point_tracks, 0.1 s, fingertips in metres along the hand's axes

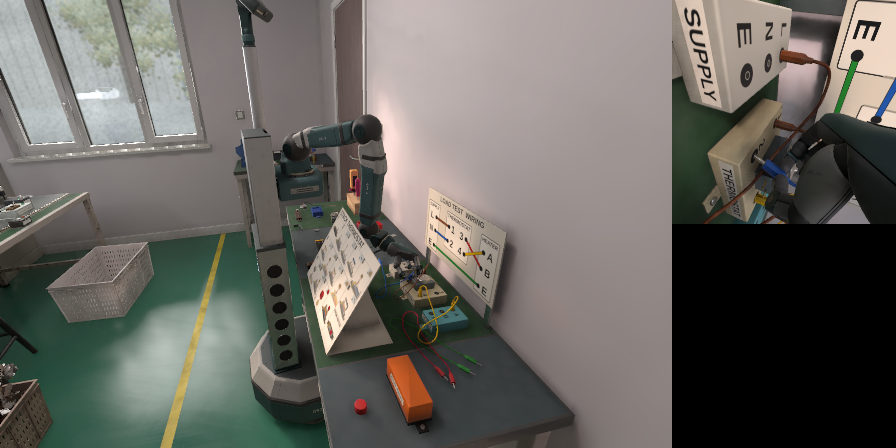R 267 187 1106, 17 84 -52, 98 -11 13, 0, tips 18 35 106, 19 55 109, 7 45 63. Base. Camera 1491, -4 -91 -40
0: (402.3, 246.7, 1.169)
1: (409.1, 277.4, 1.105)
2: (414.6, 276.6, 1.108)
3 thumb: (0.018, 0.035, 0.106)
4 index: (0.019, 0.055, 0.109)
5 middle: (0.007, 0.045, 0.063)
base: (0.000, 0.000, 0.000)

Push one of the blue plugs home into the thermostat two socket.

0: (402.3, 247.3, 1.171)
1: (409.1, 278.0, 1.107)
2: (414.6, 277.2, 1.110)
3 thumb: (0.018, 0.039, 0.104)
4 index: (0.020, 0.049, 0.105)
5 middle: (0.007, 0.046, 0.063)
